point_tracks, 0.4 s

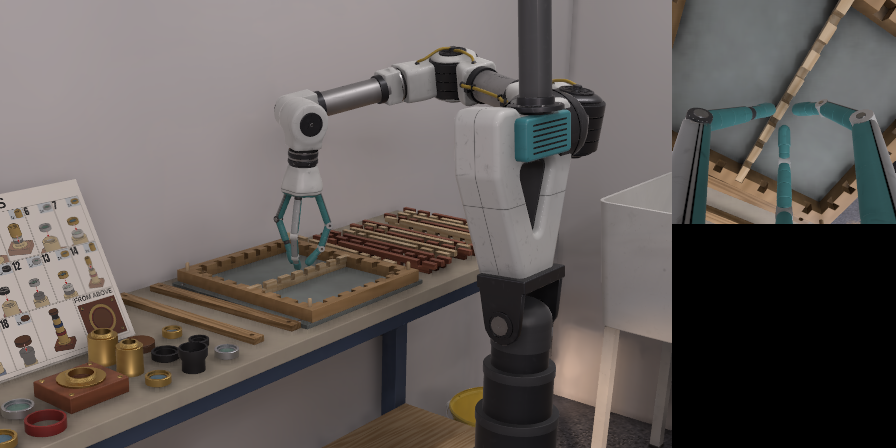R -73 75 2136, -4 94 32, 75 24 -61, 23, tips 0 -18 199, 15 9 199, -15 9 199. Base. Camera 689, 0 -97 -26
0: (300.5, 203.4, 2.097)
1: (290.9, 257.1, 2.150)
2: (306.6, 262.8, 2.123)
3: (0.000, -0.018, 0.199)
4: (0.015, 0.009, 0.199)
5: (-0.015, 0.009, 0.199)
base: (0.000, 0.000, 0.000)

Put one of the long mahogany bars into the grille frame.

0: (323.9, 185.1, 2.154)
1: (319.7, 238.8, 2.205)
2: (328.0, 244.4, 2.167)
